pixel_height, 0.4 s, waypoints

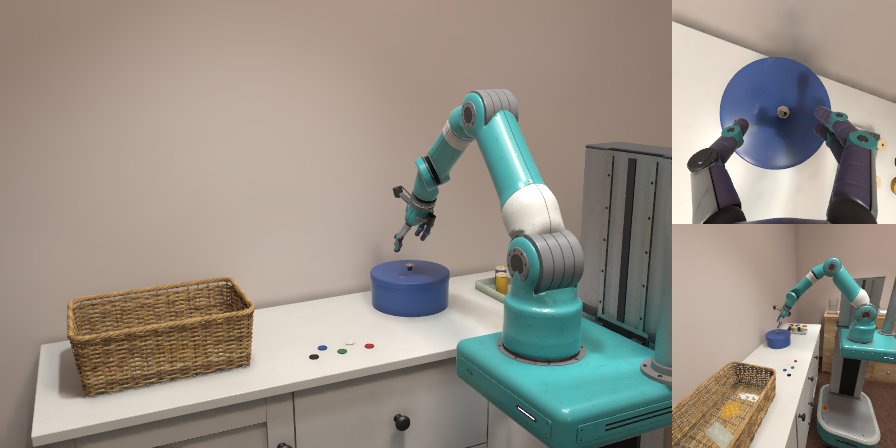R 171 420 1561, -16 84 52, 76 -23 61, 67, tips 0 -44 122, 10 38 123, -10 38 123. Camera 593, -1 23 97, 100 3 0

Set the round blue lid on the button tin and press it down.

R414224221499500500497t500504501i500501500m500501500
